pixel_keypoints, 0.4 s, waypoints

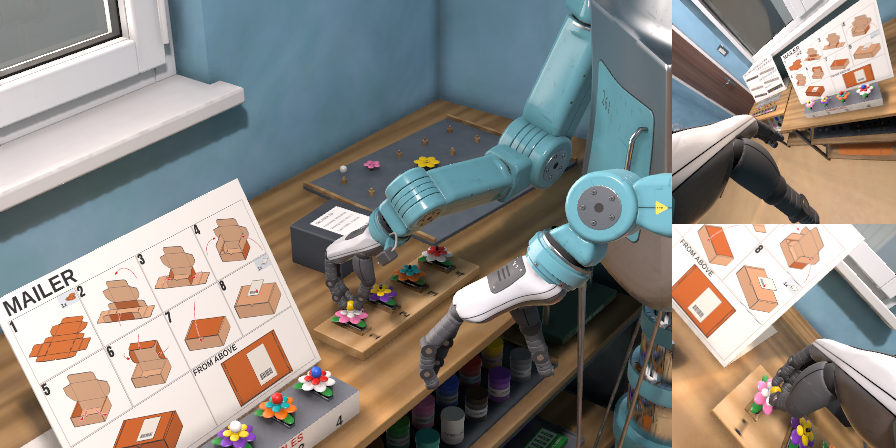R 24 116 1644, 4 87 49, -84 -24 49, 5, tips 15 35 124, 24 57 125, 6 54 125. L 157 150 1108, 4 87 48, 100 -4 -1, 96, tips 15 12 123, 21 -106 124, 4 -106 125. Base. Camera 971, -4 -87 -49

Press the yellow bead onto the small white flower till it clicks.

R512519503520623504509617502t503518493i498490496m500492496 B500500500
